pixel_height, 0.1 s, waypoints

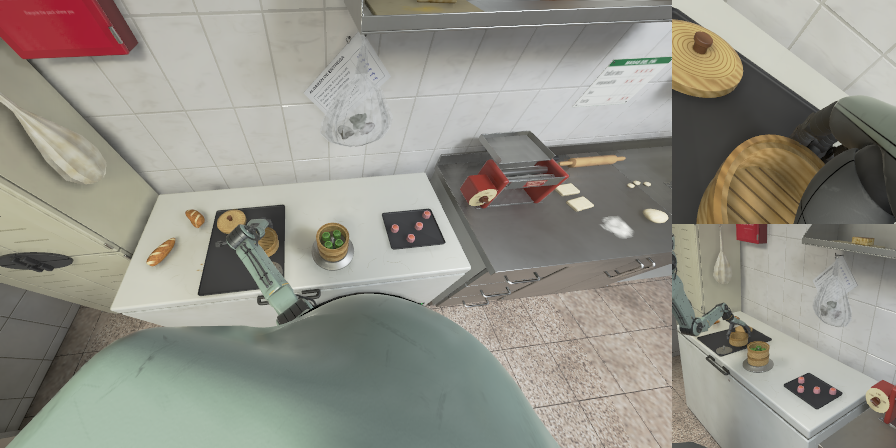R -334 862 496, 0 100 0, -3 0 100, 115, tips 20 -20 143, 28 133 146, 5 131 147, -16 126 145. Base. Head 26 56. Camera 927, 0 83 56, 100 0 0

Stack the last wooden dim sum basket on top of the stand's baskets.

R259235107500500500499t499508502i499491503m500495501r500497501 B500500500 E498500
